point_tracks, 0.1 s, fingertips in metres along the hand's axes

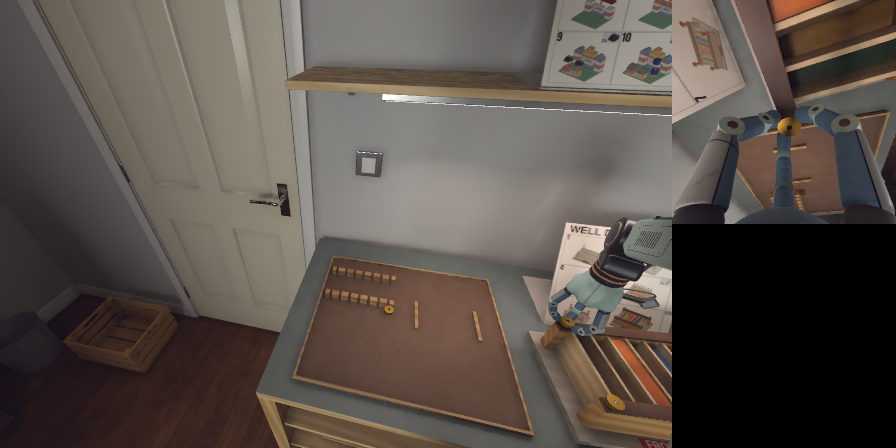R 568 232 658, 0 80 60, -82 35 -46, 21, tips 0 -13 146, 19 12 146, -18 10 146. Base. Camera 1574, 0 -80 -60
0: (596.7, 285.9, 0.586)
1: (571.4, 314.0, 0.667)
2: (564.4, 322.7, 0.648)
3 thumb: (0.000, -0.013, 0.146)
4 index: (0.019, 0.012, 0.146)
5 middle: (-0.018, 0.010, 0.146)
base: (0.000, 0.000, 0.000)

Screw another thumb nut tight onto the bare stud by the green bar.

0: (596.0, 286.7, 0.583)
1: (571.0, 314.4, 0.665)
2: (563.2, 324.0, 0.644)
3 thumb: (0.000, -0.016, 0.146)
4 index: (0.022, 0.013, 0.146)
5 middle: (-0.021, 0.012, 0.146)
